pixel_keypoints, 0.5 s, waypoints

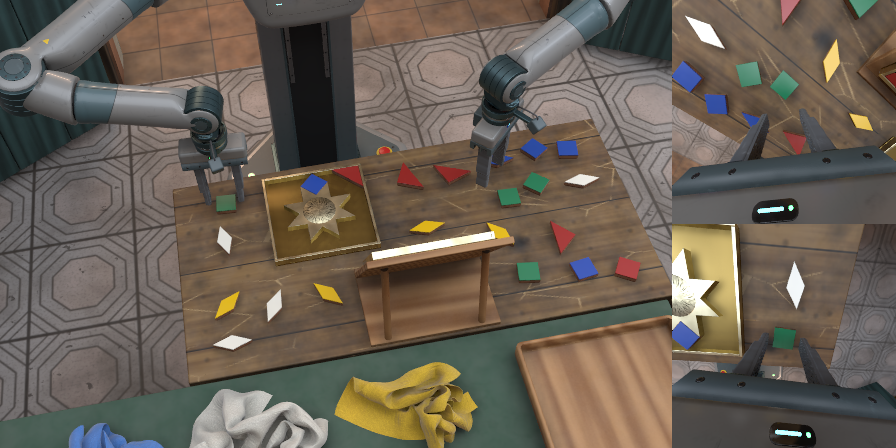R -233 -59 1836, 5 59 81, -99 11 -2, 57. L 318 -112 1815, 5 59 81, -57 68 -46, 57. Base. Camera 1471, -5 -59 -81

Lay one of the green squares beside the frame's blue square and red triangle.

R379400500406453500370460500 L707368506691444506708408506 B500500500
